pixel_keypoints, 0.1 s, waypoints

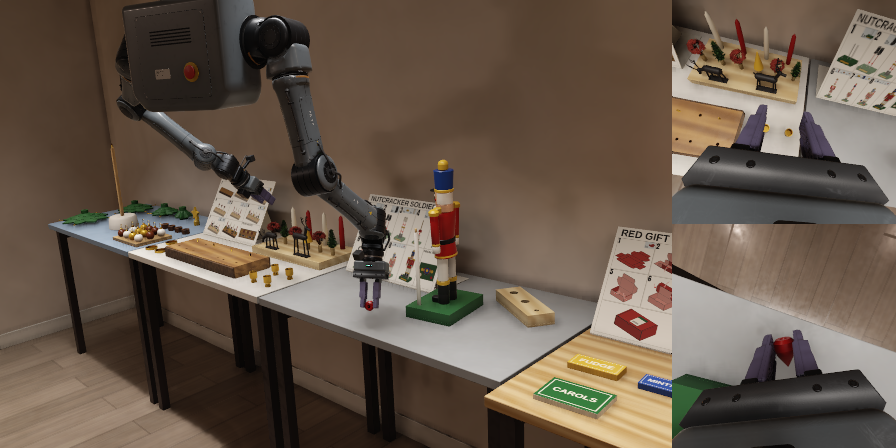R 97 230 1913, -6 99 -14, -95 -1 32, 27. L -249 -87 2369, 57 50 65, 70 12 -70, 47. Base. Camera 1532, -7 -97 -23

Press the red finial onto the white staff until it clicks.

R535537481539598496533598492 L408435500436463500424461500 B500500500
